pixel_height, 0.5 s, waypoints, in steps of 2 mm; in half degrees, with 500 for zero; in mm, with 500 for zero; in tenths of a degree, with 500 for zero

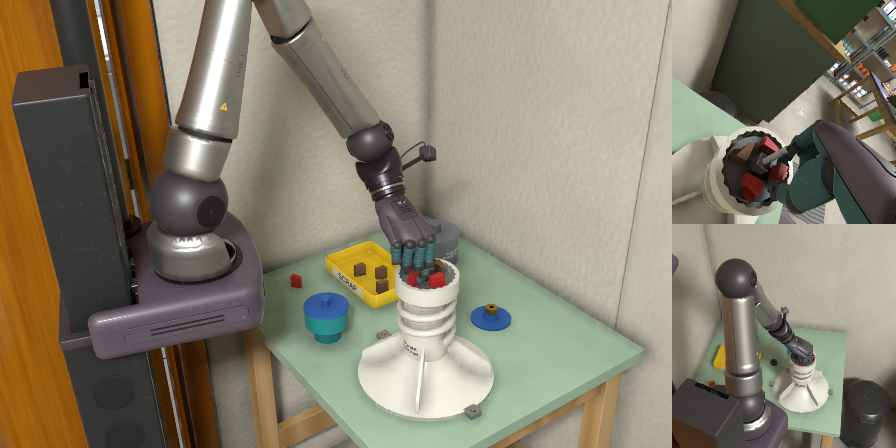R 103 703 1089, -1 100 -1, 50 -1 -87, 10, tips 17 28 124, 17 61 126, 6 45 63, -10 43 56, -22 42 51. Base. Camera 1577, -2 48 87, 100 4 0

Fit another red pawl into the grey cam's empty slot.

R413273435500500500490t504520494i502479492m500500500r500500500l500500500 B500500500
